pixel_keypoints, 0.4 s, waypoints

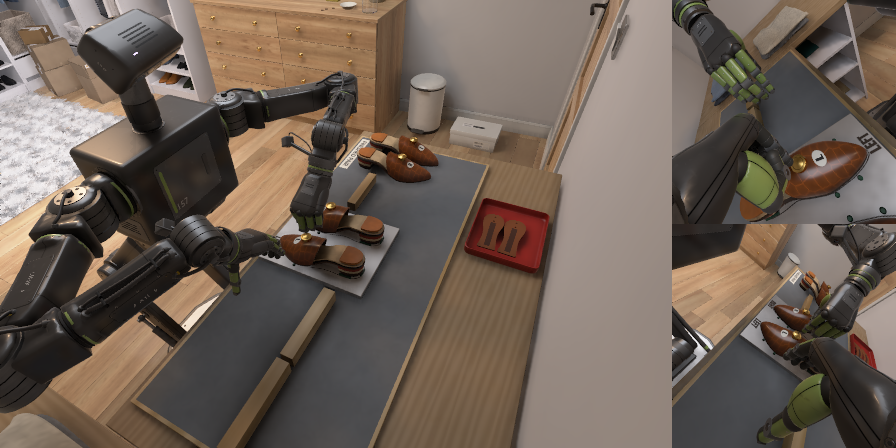R -176 95 820, 4 72 70, 43 -64 63, 95, tips 15 -8 124, 21 102 125, 4 102 125, -13 103 122, -28 101 104. L -69 8 946, 5 73 69, 47 -63 63, 0, tips 21 -44 81, 17 -50 125, 6 -43 74, -10 -40 67, -22 -39 60. Base. Camera 775, -5 -72 -69

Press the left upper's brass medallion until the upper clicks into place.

R404506500400595503430540498t500499500i500500501m500500500r500500500l500500500 L465448504t500500500i500502499m500499501r500500500l500501500 B500500500
